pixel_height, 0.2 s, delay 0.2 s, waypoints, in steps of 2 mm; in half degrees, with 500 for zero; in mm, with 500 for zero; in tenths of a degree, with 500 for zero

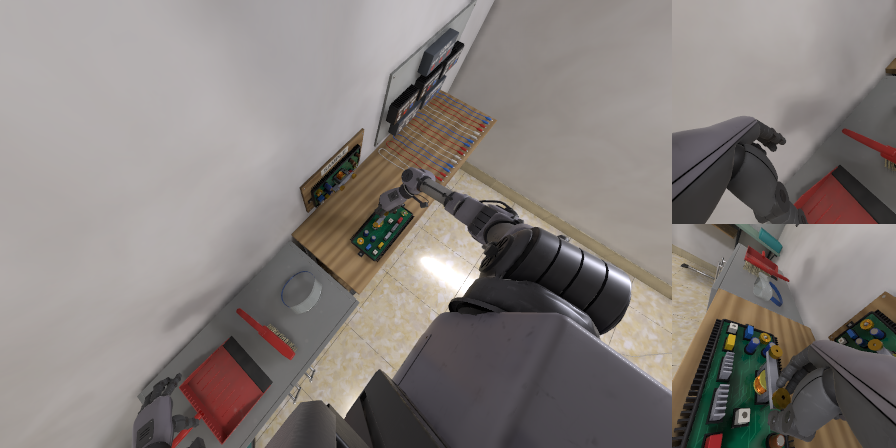R 224 905 405, 1 100 1, -95 1 -31, 30, tips 15 24 125, 22 69 125, 5 69 125, -11 40 66, -27 38 60. L -385 691 -213, -9 100 -1, 63 5 -78, 96, tips 15 12 123, 26 -105 124, 5 -106 125, -16 -106 122, -40 -102 103. Base. Camera 1805, 0 93 36, 100 0 0

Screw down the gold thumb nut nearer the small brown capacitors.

R385212451499388499501t500499500i500499500m500500500r500500499l500500499 L183400557 B501500500
